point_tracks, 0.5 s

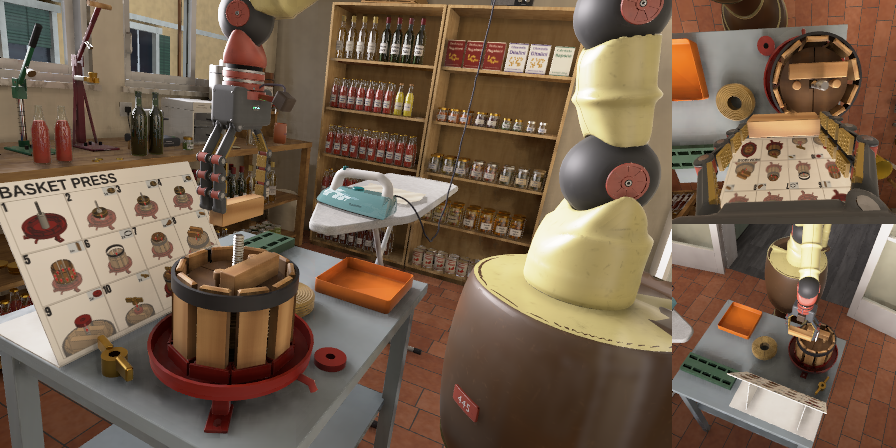R -163 -42 734, -11 95 28, -45 21 -87, 109. Base. Camera 460, 11 -95 -29
0: (240.8, 124.5, 0.700)
1: (260.5, 192.1, 0.790)
2: (210.6, 204.2, 0.678)
base: (0.000, 0.000, 0.000)

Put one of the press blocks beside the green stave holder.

0: (254.4, 161.7, 0.838)
1: (268.5, 215.7, 0.925)
2: (231.3, 228.5, 0.821)
